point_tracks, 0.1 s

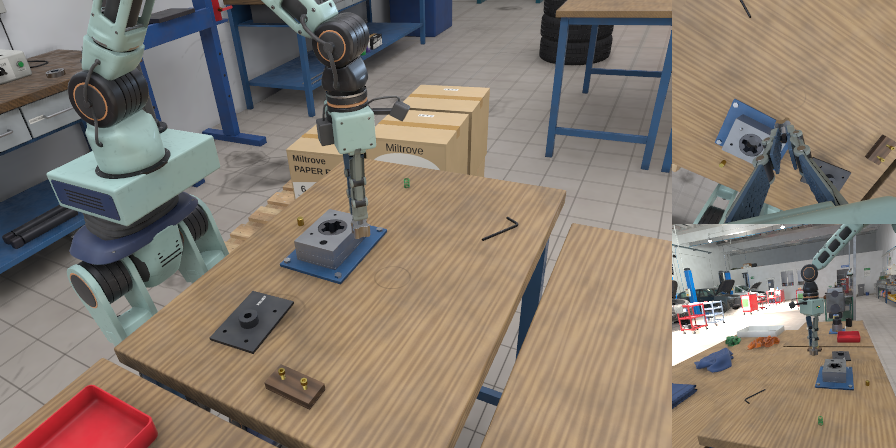R 38 -31 905, 11 84 53, 21 50 -84, 11. Base. Camera 1477, -11 -84 -53
0: (350.4, 141.2, 0.842)
1: (354.8, 201.0, 0.918)
2: (359.1, 209.4, 0.892)
base: (0.000, 0.000, 0.000)

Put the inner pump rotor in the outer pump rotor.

0: (333.7, 132.9, 0.882)
1: (339.3, 192.1, 0.954)
2: (341.7, 197.2, 0.937)
